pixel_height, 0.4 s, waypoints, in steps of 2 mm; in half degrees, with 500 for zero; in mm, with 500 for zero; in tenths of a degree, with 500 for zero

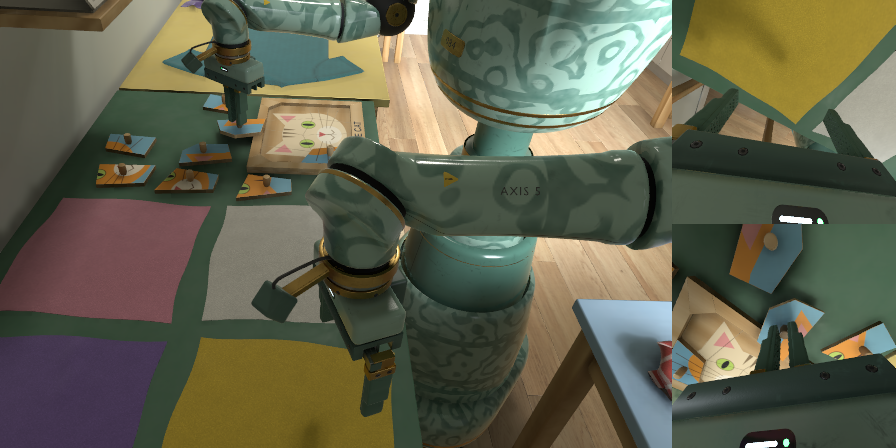R -171 498 903, 0 100 0, -82 -1 57, 11. L 37 444 313, 1 100 0, -35 1 94, 110. Base. Camera 1307, 3 65 76, 100 -5 0

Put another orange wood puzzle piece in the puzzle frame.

R258126405500519500496 L348353432
